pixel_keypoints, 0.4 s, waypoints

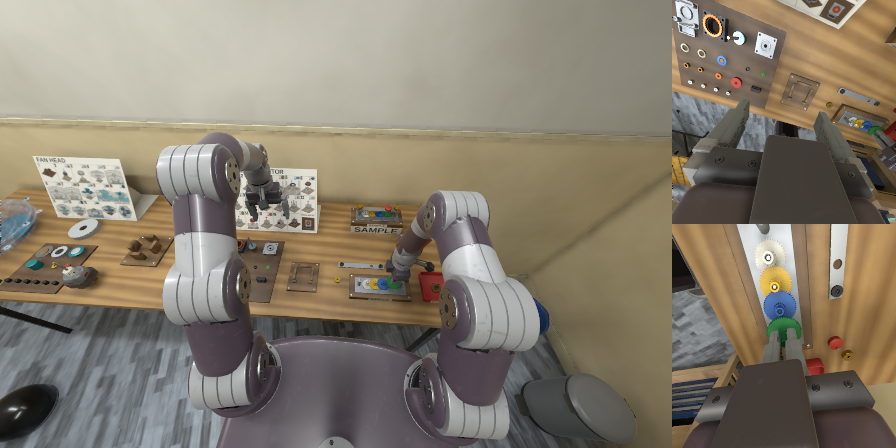R 218 206 836, 0 64 77, 6 -77 64, 11. L -216 -29 750, 0 65 76, 100 -7 6, 94. Base. Camera 861, 0 -64 -77

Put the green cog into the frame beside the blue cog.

R564558504557586508556578499 L426445499452484498418487500 B500500500
